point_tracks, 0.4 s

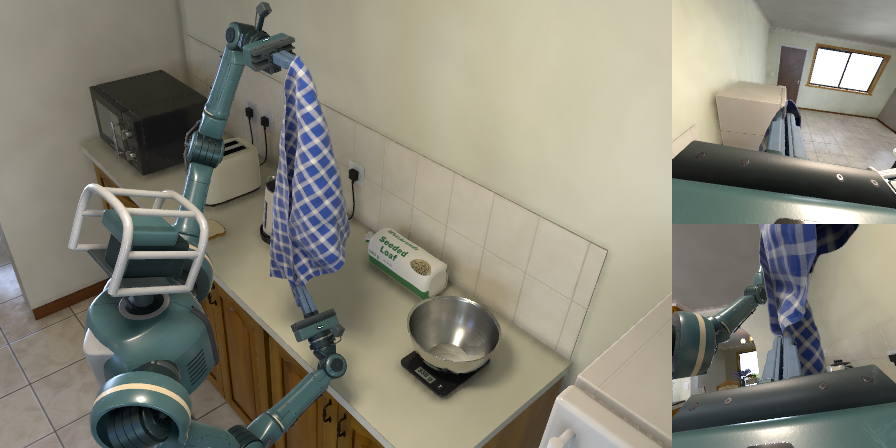R -89 172 1555, -38 -91 18, 86 -28 43, 2. L -86 -340 1290, 65 48 -59, -76 43 -49, 2. Camera 1321, 2 -82 -57
0: (317.9, 332.9, 1.533)
1: (296.6, 290.7, 1.550)
2: (304.2, 287.9, 1.560)
10: (262.5, 47.5, 1.361)
11: (290.8, 66.1, 1.284)
12: (298.9, 63.0, 1.295)

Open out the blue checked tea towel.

0: (317.8, 332.9, 1.533)
1: (296.9, 290.5, 1.551)
2: (303.8, 288.0, 1.559)
10: (262.4, 47.4, 1.361)
11: (291.0, 65.8, 1.285)
12: (298.4, 63.1, 1.294)
